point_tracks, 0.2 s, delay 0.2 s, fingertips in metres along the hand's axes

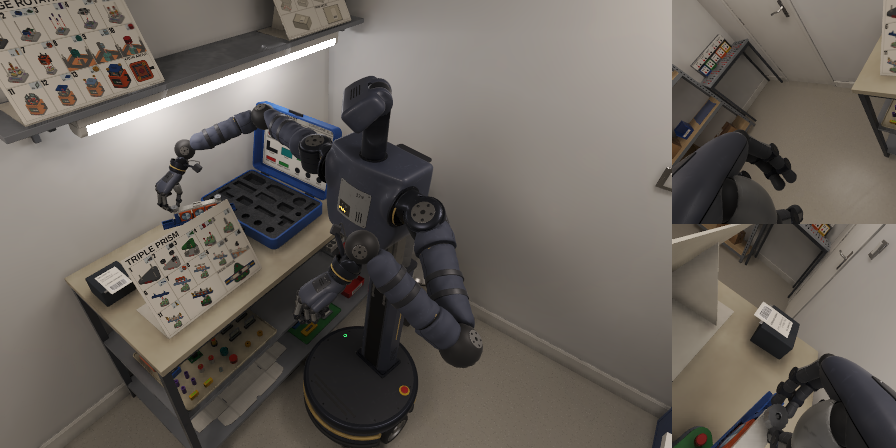R -611 -67 1600, -1 76 64, -68 47 -57, 16, tips 14 32 124, 24 65 125, 6 61 125, -10 41 57, -21 41 52. L -51 213 1000, -2 77 64, 93 -23 30, 21, tips 15 -29 125, 24 -65 125, 7 -65 125, -10 -41 66, -21 -39 60. Base. Camera 1192, 2 -77 -64
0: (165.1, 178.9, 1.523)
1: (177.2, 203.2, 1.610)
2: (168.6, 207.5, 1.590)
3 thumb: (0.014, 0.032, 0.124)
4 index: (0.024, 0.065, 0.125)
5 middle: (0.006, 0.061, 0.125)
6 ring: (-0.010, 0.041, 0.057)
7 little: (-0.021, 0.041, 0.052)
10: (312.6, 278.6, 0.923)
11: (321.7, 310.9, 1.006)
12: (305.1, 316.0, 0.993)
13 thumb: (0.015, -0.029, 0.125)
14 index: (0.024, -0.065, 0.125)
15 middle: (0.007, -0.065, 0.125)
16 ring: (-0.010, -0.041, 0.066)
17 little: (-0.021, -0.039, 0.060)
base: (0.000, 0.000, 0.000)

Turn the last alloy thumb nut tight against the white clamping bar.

0: (165.1, 179.0, 1.522)
1: (175.8, 205.0, 1.601)
2: (169.7, 206.1, 1.595)
3 thumb: (0.017, 0.046, 0.119)
4 index: (0.023, 0.056, 0.123)
5 middle: (0.005, 0.055, 0.122)
6 ring: (-0.010, 0.043, 0.056)
7 little: (-0.021, 0.042, 0.051)
10: (312.5, 278.5, 0.923)
11: (321.6, 310.8, 1.006)
12: (305.0, 316.0, 0.993)
13 thumb: (0.015, -0.028, 0.125)
14 index: (0.024, -0.066, 0.126)
17 little: (-0.022, -0.039, 0.059)
